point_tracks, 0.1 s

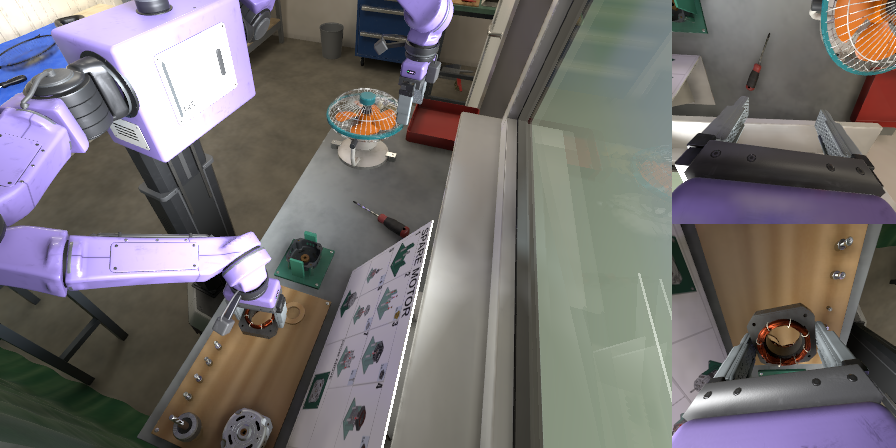R -158 193 720, -1 65 76, -98 -15 11, 80. L 179 -281 826, -1 65 76, 46 -67 58, 94. Base. Camera 755, 1 -65 -76
0: (250.2, 285.3, 0.629)
1: (283.0, 318.8, 0.714)
2: (237.6, 310.4, 0.725)
10: (418.7, 56.2, 0.734)
11: (416.6, 96.1, 0.859)
12: (400.8, 118.6, 0.793)
base: (0.000, 0.000, 0.000)

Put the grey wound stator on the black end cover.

0: (266.5, 253.0, 0.653)
1: (294.1, 289.1, 0.739)
2: (255.0, 280.6, 0.751)
10: (418.5, 56.2, 0.735)
11: (416.5, 96.1, 0.859)
12: (400.6, 118.6, 0.793)
